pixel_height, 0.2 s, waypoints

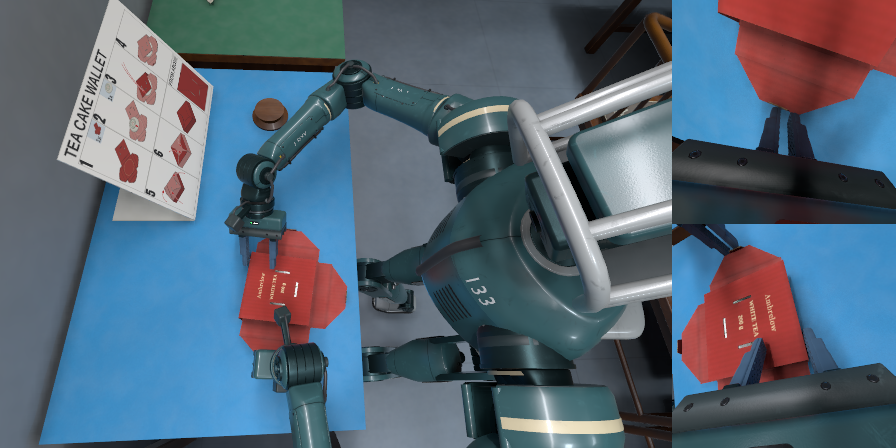R -118 757 224, -2 76 -65, -99 9 13, 50. L -71 773 11, -27 96 3, 96 27 -2, 11. Base. Camera 798, 6 92 39, 100 -7 0

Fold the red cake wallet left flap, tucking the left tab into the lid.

R260261033501500500500 L274358040502498499501 B500500500
